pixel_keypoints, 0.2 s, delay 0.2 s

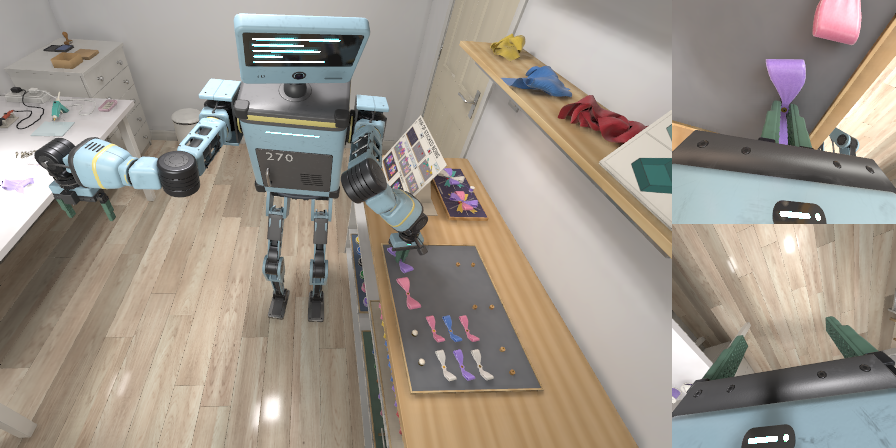R -739 -29 1021, -8 72 69, 100 9 3, 110. L 241 130 1268, -8 72 69, -97 9 -21, 11. Base. Camera 969, 8 -72 -69

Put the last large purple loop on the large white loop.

R238437500 L575501470565537473570535471 B500500500
